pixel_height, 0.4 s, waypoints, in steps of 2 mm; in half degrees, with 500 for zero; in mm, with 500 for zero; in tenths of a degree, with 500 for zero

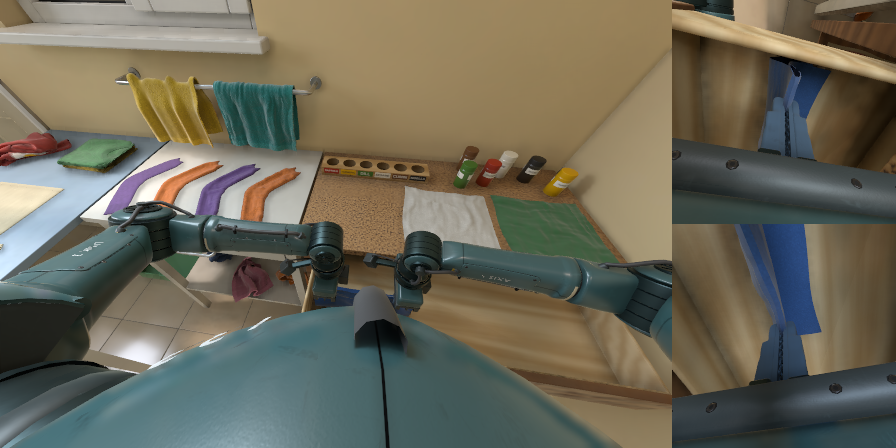R 153 542 217, 0 100 0, 14 0 99, 2. L -16 540 237, 1 100 0, 14 0 99, 2. Base. Camera 1271, 0 76 65, 100 0 0

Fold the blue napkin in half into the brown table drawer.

R395309353500500501498 L328301354501500500498 B500500500
